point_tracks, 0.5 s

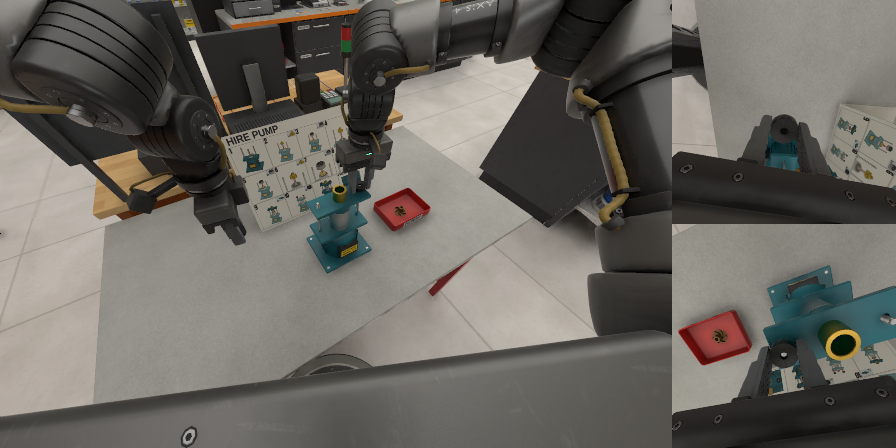R 58 -95 550, 0 61 80, -91 33 -25, 30. L -190 13 430, -1 61 79, -36 -74 56, 30. Base. Head -6 53. Camera 607, 0 -61 -79
0: (363.8, 140.4, 0.454)
1: (367.7, 181.5, 0.556)
2: (349.6, 187.3, 0.543)
10: (208.4, 182.9, 0.334)
11: (234.7, 220.1, 0.444)
12: (237.7, 240.1, 0.416)
base: (0.000, 0.000, 0.000)
head: (-0.112, 0.918)

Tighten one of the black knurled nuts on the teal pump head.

0: (363.7, 140.4, 0.454)
1: (370.2, 180.8, 0.558)
2: (347.0, 188.1, 0.542)
10: (208.2, 183.0, 0.334)
11: (235.0, 222.3, 0.441)
12: (237.2, 237.6, 0.419)
